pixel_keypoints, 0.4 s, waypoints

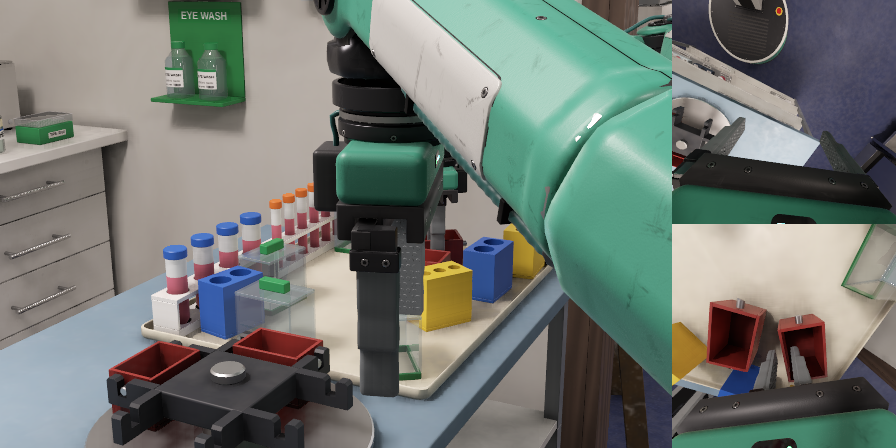R 153 25 1428, 3 96 28, -6 -28 96, 21. L 36 64 562, 2 96 28, -20 28 -94, 110. Base. Camera 1354, -2 -96 -28

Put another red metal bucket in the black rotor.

R598416501600536501596523501 L557366500 B500500500
